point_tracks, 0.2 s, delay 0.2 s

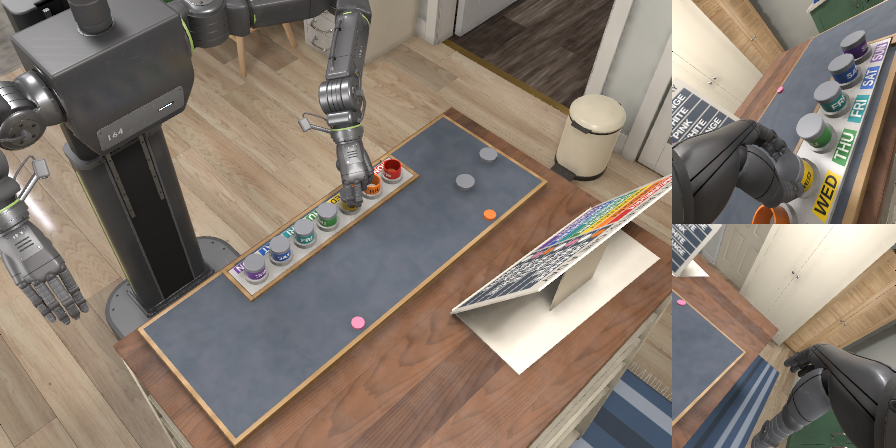R -388 90 964, 3 62 78, 67 56 -48, 81, tips 13 -10 103, 18 89 104, 3 90 105, -11 90 102, -24 88 86. L 28 -60 1381, 4 63 77, -25 -74 62, 31, tips 13 -16 104, 18 -60 105, 4 -60 104, -9 -37 47, -18 -35 43. Camera 1106, -3 -63 -78
0: (29.5, 234.5, 0.870)
1: (45.5, 265.1, 0.988)
2: (79.3, 308.3, 0.939)
3: (0.013, -0.010, 0.103)
4: (0.018, 0.089, 0.104)
5: (0.003, 0.090, 0.105)
6: (-0.011, 0.090, 0.102)
7: (-0.024, 0.088, 0.086)
10: (347.1, 151.3, 1.288)
11: (345.2, 184.6, 1.397)
12: (351.9, 202.6, 1.365)
13: (0.013, -0.016, 0.104)
14: (0.018, -0.060, 0.105)
15: (0.004, -0.060, 0.104)
16: (-0.009, -0.037, 0.047)
17: (-0.018, -0.035, 0.043)

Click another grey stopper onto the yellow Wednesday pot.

0: (31.4, 236.0, 0.869)
1: (47.2, 266.3, 0.987)
2: (81.0, 309.7, 0.939)
10: (348.2, 152.3, 1.287)
11: (345.8, 184.9, 1.397)
12: (352.5, 203.4, 1.365)
13: (0.013, -0.014, 0.104)
14: (0.019, -0.061, 0.105)
15: (0.004, -0.061, 0.104)
